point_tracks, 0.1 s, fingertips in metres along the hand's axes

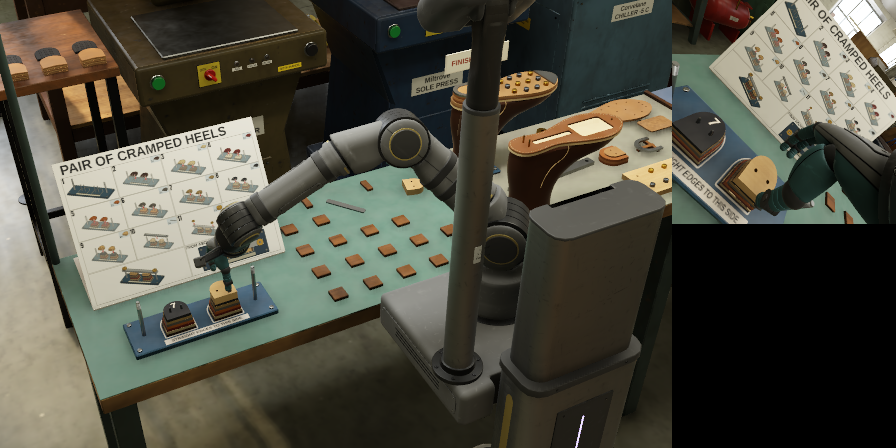R -221 100 1637, 1 81 59, -44 -52 73, 58, tips 13 4 105, 18 75 105, 3 74 105. Base. Camera 1133, -2 -81 -59
0: (214.7, 224.6, 1.567)
1: (227.7, 286.4, 1.608)
2: (214.0, 263.5, 1.666)
3 thumb: (0.013, 0.004, 0.105)
4 index: (0.018, 0.075, 0.105)
5 middle: (0.003, 0.074, 0.105)
base: (0.000, 0.000, 0.000)

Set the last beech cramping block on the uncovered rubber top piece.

0: (230.5, 202.8, 1.576)
1: (242.8, 264.8, 1.617)
2: (229.5, 242.7, 1.675)
